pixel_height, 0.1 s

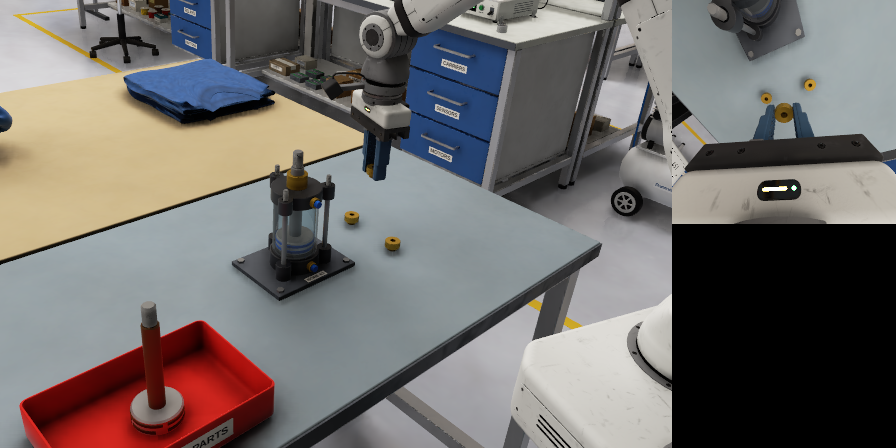R 95 473 1014, 0 100 0, -45 0 89, 25. Camera 611, 3 50 87, 100 -7 0

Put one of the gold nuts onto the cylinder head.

R366154169500441500476
